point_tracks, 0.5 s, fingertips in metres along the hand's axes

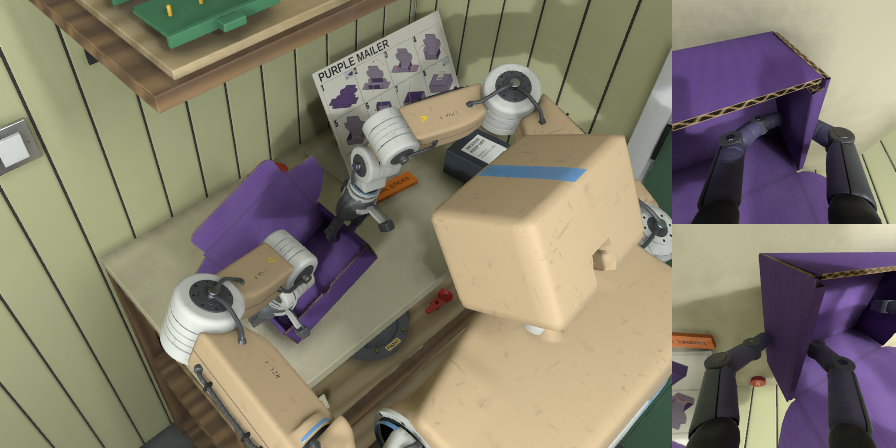R 15 17 1240, -23 53 82, -75 45 -50, 25, tips 0 -24 147, 0 18 146. L -129 175 1224, -21 35 91, -77 52 -38, 4, tips 0 14 146, 0 -7 142. Base. Camera 1053, 0 -67 -74
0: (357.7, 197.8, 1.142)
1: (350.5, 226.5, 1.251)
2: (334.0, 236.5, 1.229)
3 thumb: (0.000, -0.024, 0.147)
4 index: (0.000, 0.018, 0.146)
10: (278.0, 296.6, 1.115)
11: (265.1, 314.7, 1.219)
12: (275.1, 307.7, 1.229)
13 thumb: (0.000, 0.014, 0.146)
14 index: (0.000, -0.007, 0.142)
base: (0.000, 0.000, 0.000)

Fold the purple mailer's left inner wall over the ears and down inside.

0: (350.0, 199.2, 1.133)
1: (318.5, 243.3, 1.198)
2: (308.2, 245.4, 1.168)
3 thumb: (0.000, -0.012, 0.143)
4 index: (0.000, 0.019, 0.146)
10: (280.6, 297.4, 1.120)
11: (268.6, 315.1, 1.226)
12: (276.7, 309.4, 1.233)
13 thumb: (0.000, -0.006, 0.136)
14 index: (0.000, 0.008, 0.135)
